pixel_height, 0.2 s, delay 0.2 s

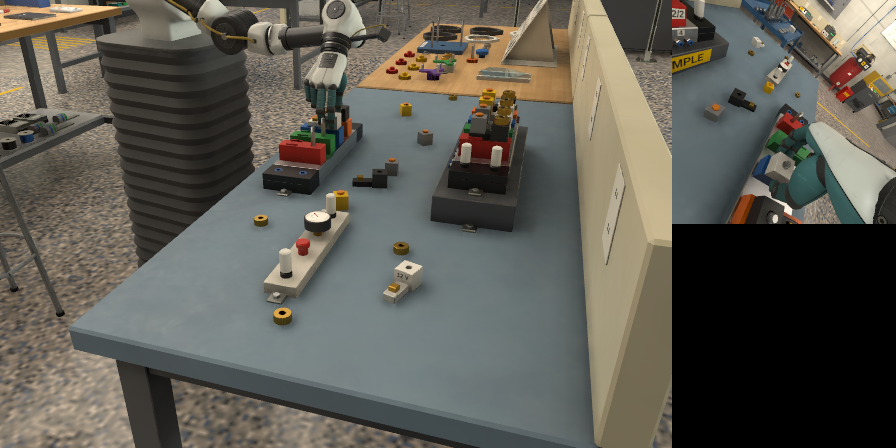R -11 392 1260, -1 100 0, -33 -1 -94, 36, tips 15 21 124, 24 72 125, 7 72 125, -10 40 62, -21 39 56. Base. Camera 479, 0 46 89, 100 1 0

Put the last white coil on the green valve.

R326096139501492499499t500500500i500500500m500500500r500500503l500500503 B500500500
